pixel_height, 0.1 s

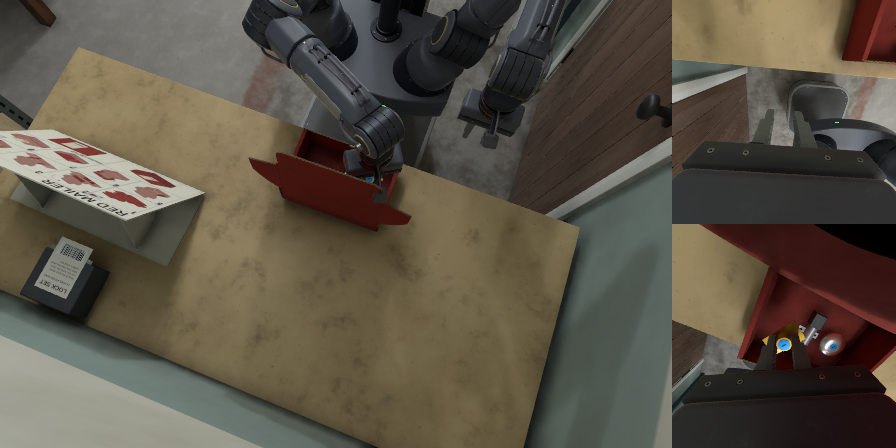R 79 947 353, 0 100 0, -99 0 -17, 20. L 304 899 435, 0 100 0, -93 0 37, 28. Base. Camera 1049, 1 97 26, 100 -1 0

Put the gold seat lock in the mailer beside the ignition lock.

R368180085500500500480 L475134151 B500500500
